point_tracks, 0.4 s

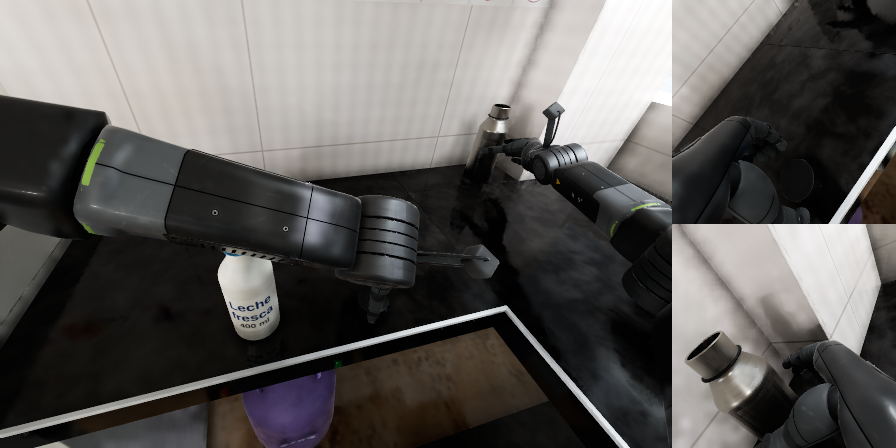R 436 -206 773, -48 -22 85, 86 -29 41, 91, tips 15 -6 125, 21 99 126, 4 101 125, -12 100 122, -28 99 105. L 59 108 455, -3 78 62, -13 61 -78, 70, tips 15 -5 124, 21 -89 125, 4 -91 125, -13 -89 122, -27 -91 108. Camera 409, 3 -78 -62
0: (545.8, 146.3, 0.671)
1: (483.2, 150.4, 0.750)
2: (509.1, 142.9, 0.796)
3: (0.015, -0.006, 0.125)
4: (0.021, 0.099, 0.126)
5: (0.004, 0.101, 0.125)
6: (-0.012, 0.100, 0.122)
7: (-0.028, 0.099, 0.105)
10: (382.3, 233.4, 0.381)
11: (371.6, 315.4, 0.420)
12: (373.1, 270.0, 0.490)
13: (0.015, -0.005, 0.124)
14: (0.021, -0.089, 0.125)
15: (0.004, -0.091, 0.125)
16: (-0.013, -0.089, 0.122)
17: (-0.027, -0.091, 0.108)

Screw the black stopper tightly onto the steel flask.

0: (532.1, 146.1, 0.698)
1: (474.1, 149.6, 0.779)
2: (498.1, 142.9, 0.821)
3: (0.014, -0.002, 0.125)
4: (0.021, 0.096, 0.126)
5: (0.004, 0.096, 0.125)
6: (-0.012, 0.097, 0.122)
7: (-0.028, 0.096, 0.106)
10: (380.8, 246.1, 0.392)
11: (370.7, 320.6, 0.437)
12: (372.0, 282.0, 0.496)
13: (0.015, -0.017, 0.124)
14: (0.021, -0.082, 0.125)
15: (0.004, -0.086, 0.125)
16: (-0.013, -0.085, 0.122)
17: (-0.027, -0.087, 0.109)
